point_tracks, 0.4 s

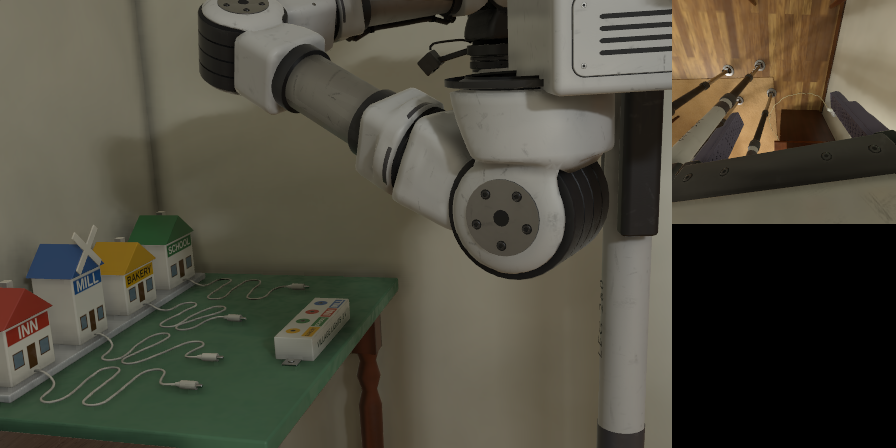R 212 -84 1097, 6 97 21, 4 -22 97, 110. Base. Camera 1251, -6 -97 -21
0: (493.9, 67.4, 1.072)
1: (503.5, 167.2, 1.034)
2: (489.2, 153.0, 1.161)
base: (0.000, 0.000, 0.000)

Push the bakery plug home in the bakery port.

0: (493.8, 67.7, 1.072)
1: (503.4, 167.4, 1.034)
2: (489.2, 153.3, 1.161)
base: (0.030, -0.075, -0.076)
